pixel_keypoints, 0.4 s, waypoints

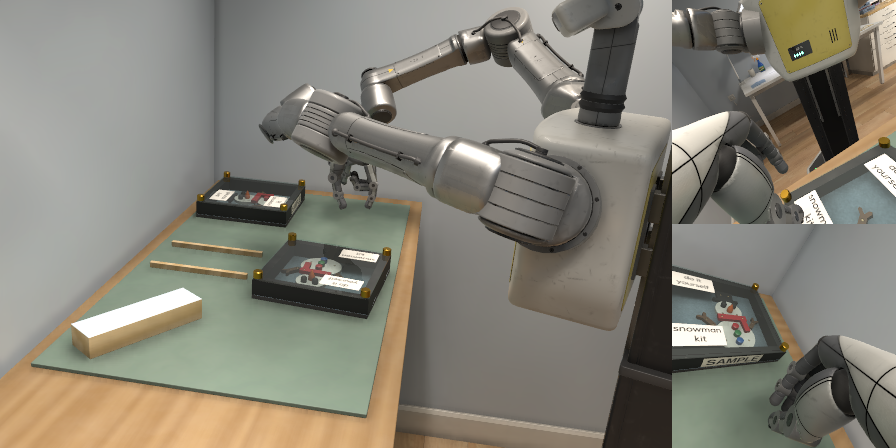R 14 -119 1795, -6 94 35, -55 -32 77, 5, tips 17 40 134, 25 61 135, 7 62 136, -11 43 72. L 41 -46 1463, 4 99 11, -96 1 29, 23, tips 14 -23 134, 17 -78 135, 7 -47 81, -11 -44 71. Base. Camera 635, 6 -93 -35

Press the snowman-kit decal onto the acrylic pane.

done
